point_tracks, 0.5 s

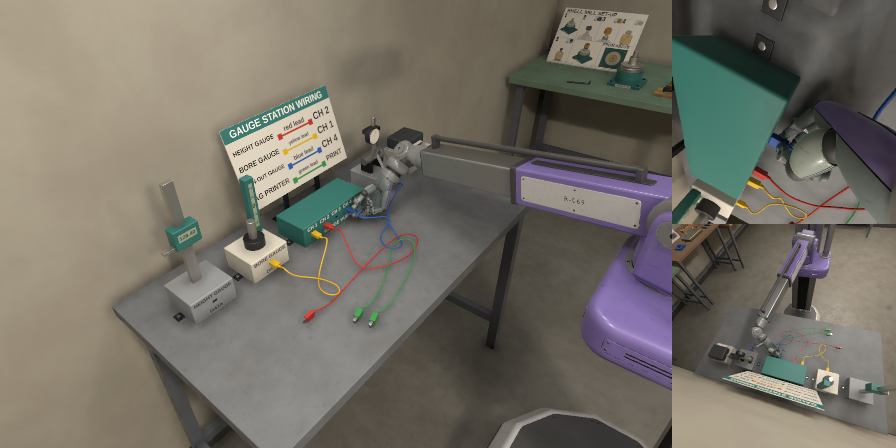R 54 -52 1465, -84 44 -32, 13 73 67, 1, tips 18 53 115, 21 72 124, 1 65 125, -8 25 75, -19 28 73. Base. Camera 1720, -6 -81 -58
0: (383.6, 190.2, 1.504)
1: (352.1, 203.8, 1.458)
2: (352.8, 208.9, 1.472)
3: (0.018, 0.053, 0.115)
4: (0.021, 0.072, 0.124)
5: (0.001, 0.065, 0.125)
6: (-0.008, 0.025, 0.075)
7: (-0.019, 0.028, 0.073)
base: (0.000, 0.000, 0.000)

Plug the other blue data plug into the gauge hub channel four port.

0: (384.9, 191.3, 1.501)
1: (353.4, 204.9, 1.456)
2: (354.0, 209.8, 1.469)
3: (0.026, 0.075, 0.098)
4: (0.021, 0.055, 0.120)
5: (0.004, 0.052, 0.121)
6: (-0.008, 0.026, 0.077)
7: (-0.016, 0.029, 0.072)
